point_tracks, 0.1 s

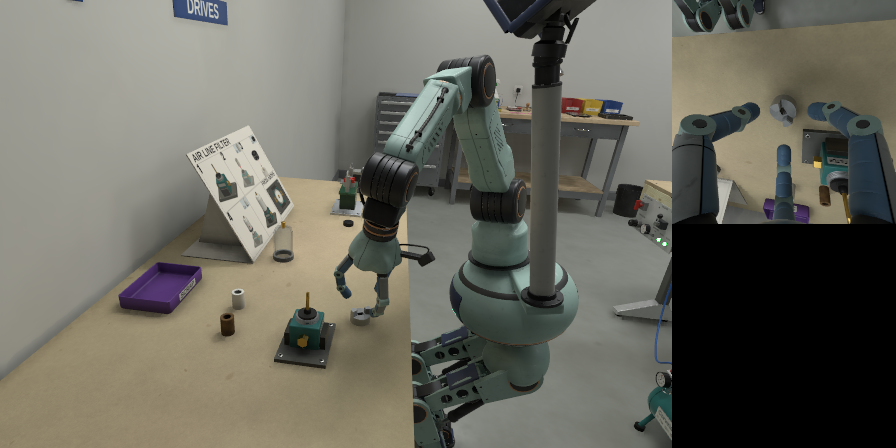R 59 139 799, -10 83 55, -67 35 -65, 59, tips 0 -38 147, 32 18 147, -32 19 147. Base. Camera 497, 4 -92 -38
0: (375.6, 245.4, 0.733)
1: (378.2, 286.1, 0.825)
2: (352.8, 305.3, 0.773)
3: (0.000, -0.038, 0.147)
4: (0.032, 0.018, 0.147)
5: (-0.032, 0.019, 0.147)
base: (0.000, 0.000, 0.000)

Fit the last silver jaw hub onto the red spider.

0: (375.2, 247.3, 0.733)
1: (377.7, 287.8, 0.825)
2: (352.4, 307.1, 0.773)
5: (-0.033, 0.019, 0.147)
